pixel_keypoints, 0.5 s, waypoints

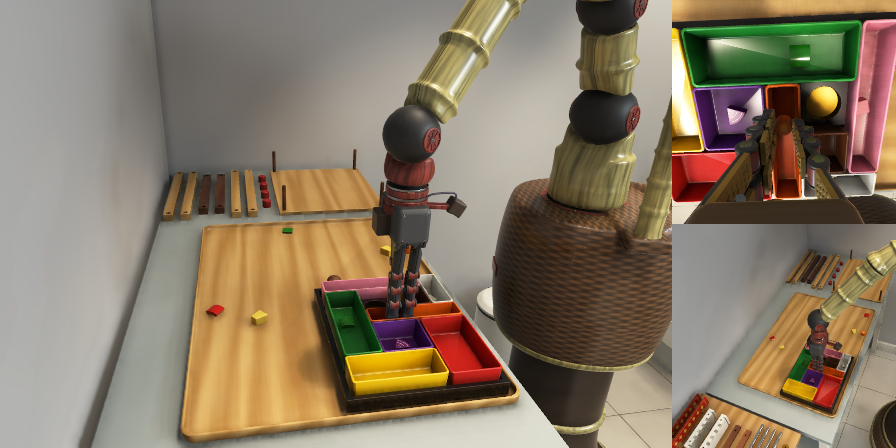R 100 127 852, -3 92 40, -19 -40 90, 18. Base. Camera 1379, 3 -92 -39

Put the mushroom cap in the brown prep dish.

R565515499564627491555601507 B500500500
